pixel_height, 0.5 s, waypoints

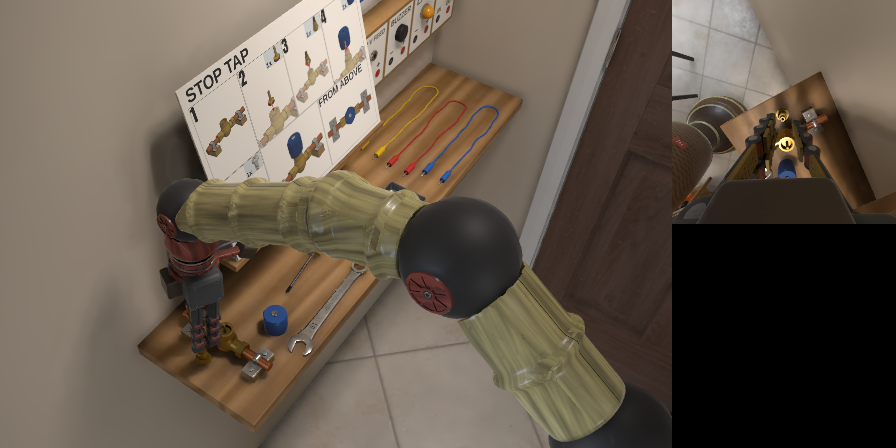R -188 952 634, -6 100 0, -50 -3 87, 26. Camera 1040, 2 74 67, 100 -3 0

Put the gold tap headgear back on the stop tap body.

R198334079500492494500
